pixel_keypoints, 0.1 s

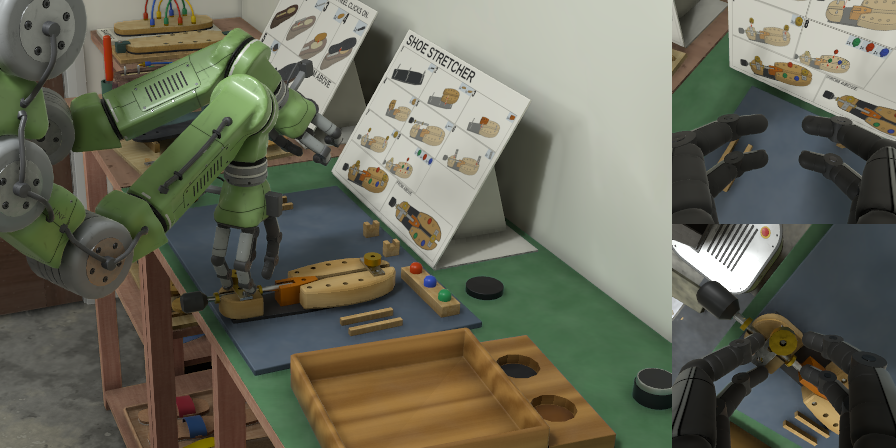R -126 72 1596, -2 90 43, 40 -39 83, 35, tips 18 -25 147, 18 25 147, -18 24 146, -18 -24 146. L -33 -124 1850, 43 47 77, 75 29 -60, 28, tips 18 22 130, 18 -21 130, -18 -22 131, -18 22 131. Base. Camera 816, 2 -90 -43

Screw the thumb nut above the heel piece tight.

R410461500406582505417567494t500512499i500488499m500489500r500511500 L446328500491393499468380501t500500500i500500500m500500500r500500500 B500500500
